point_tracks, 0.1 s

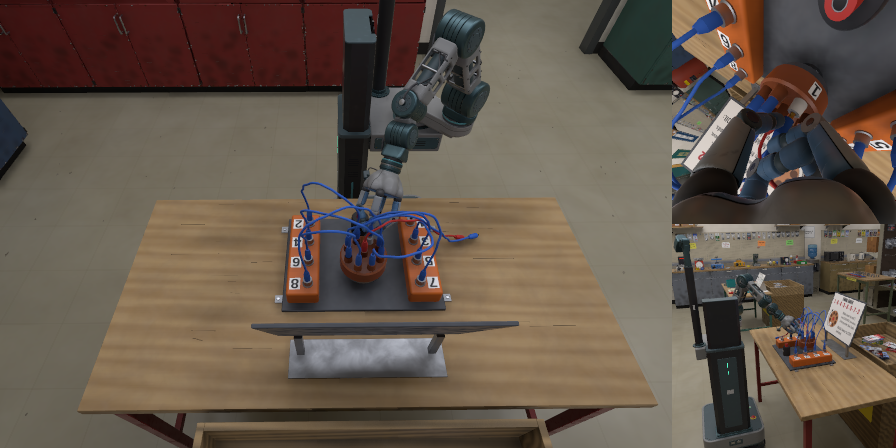R 96 9 1049, -30 95 11, 93 32 -21, 10, tips 0 -12 158, -15 0 130, 0 16 157, 23 0 97. Base. Camera 990, 0 -62 -78
0: (383.7, 184.4, 1.036)
1: (364.8, 224.5, 1.052)
2: (375.0, 227.9, 1.045)
3: (0.000, -0.012, 0.158)
4: (-0.015, 0.000, 0.130)
5: (0.000, 0.016, 0.157)
6: (0.023, 0.000, 0.097)
base: (0.000, 0.000, 0.000)

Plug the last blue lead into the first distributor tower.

0: (383.7, 185.6, 1.040)
1: (366.5, 226.0, 1.055)
2: (373.3, 228.3, 1.051)
3: (0.000, 0.001, 0.152)
4: (-0.017, 0.000, 0.127)
5: (0.000, -0.001, 0.148)
6: (0.023, 0.000, 0.099)
